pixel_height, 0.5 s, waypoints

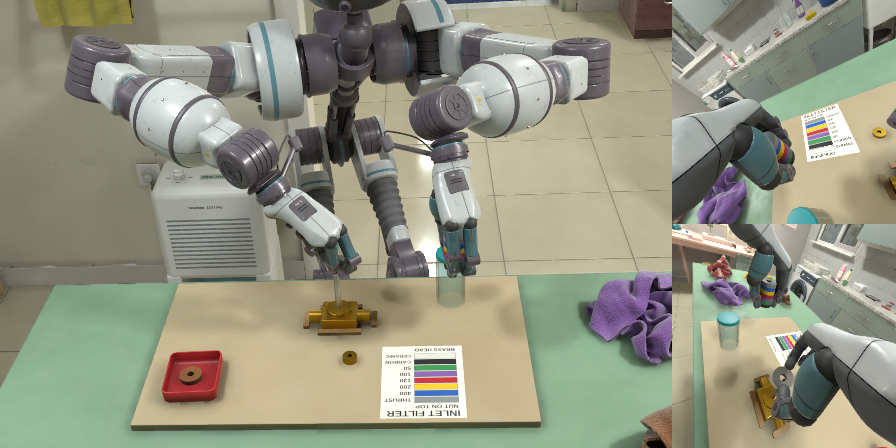R -76 962 1353, 18 97 14, 67 -1 -74, 17, tips 25 32 134, 26 83 135, 9 56 78. L 133 927 1304, 1 100 -1, -24 1 97, 29, tips 22 -34 153, 33 -82 154, 10 -84 154. Camera 1103, -4 54 84, 100 8 0

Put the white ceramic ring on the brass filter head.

R333271132500500500485t500504499i501496499m500500501 L453258177500500500485t500486496i499505499m500508497
